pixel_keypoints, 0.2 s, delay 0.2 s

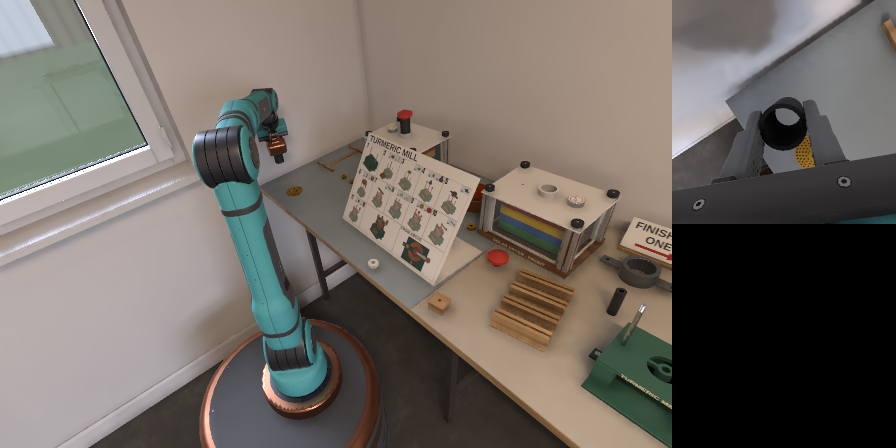R -233 -294 1436, 5 55 83, 95 -28 13, 34. Base. Camera 754, -15 -78 -60

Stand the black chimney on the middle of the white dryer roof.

R448320442447362447459358446 B500500500
